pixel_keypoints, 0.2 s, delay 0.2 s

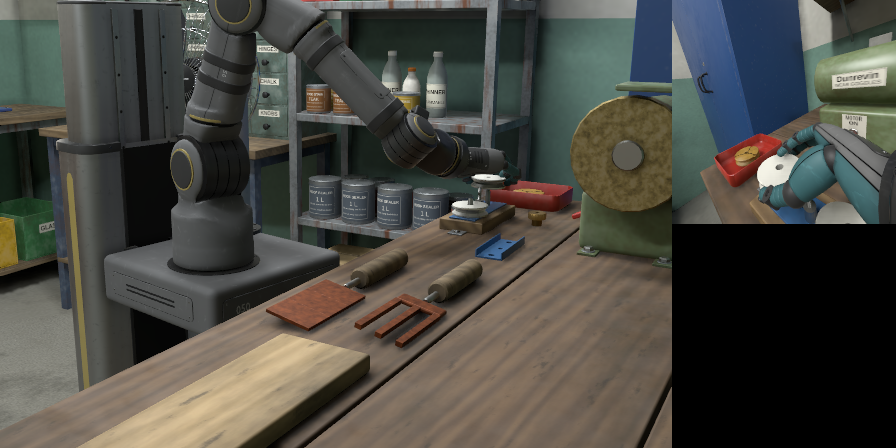R 249 -76 1300, 21 34 92, 98 -7 -20, 45, tips 13 10 105, 18 65 105, 3 71 106. Base. Camera 312, 0 -97 -25

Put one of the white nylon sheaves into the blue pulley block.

R647386499635433498665429500t501519497i499492499m501488498 B500500500
